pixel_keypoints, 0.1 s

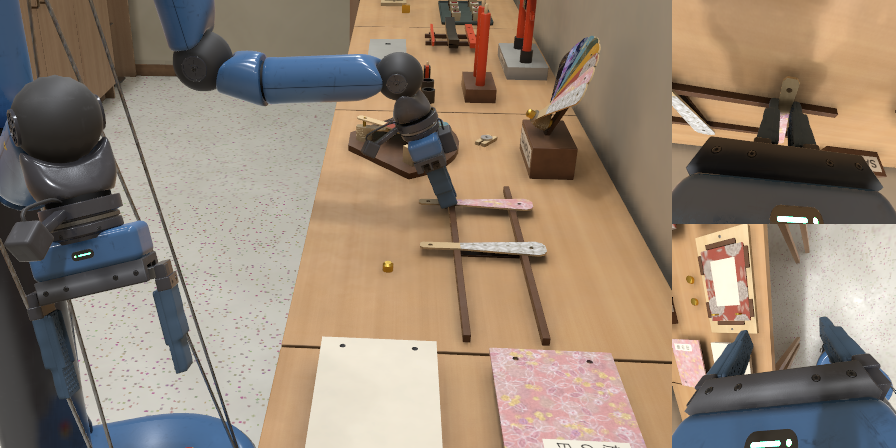R -187 127 721, 23 97 10, -97 23 4, 94. L 186 -47 1378, 39 83 40, 8 -46 88, 17. Base. Camera 1435, 0 -89 -46

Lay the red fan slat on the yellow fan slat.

R253518500 L583364501608447506609467495 B500500500
